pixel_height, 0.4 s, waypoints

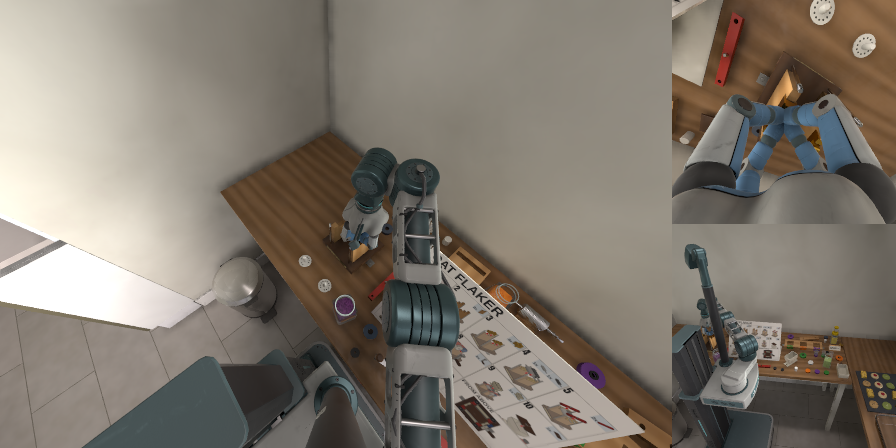R 71 606 312, 0 100 0, -43 -1 90, 0, tips 0 -9 152, 9 0 151, 0 9 152, -9 0 151. Base. Head 141 60. Camera 761, 0 87 50, 100 0 0

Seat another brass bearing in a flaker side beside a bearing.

R361237149t500524483i465500468m500464467r536500468 B500500500 E500500
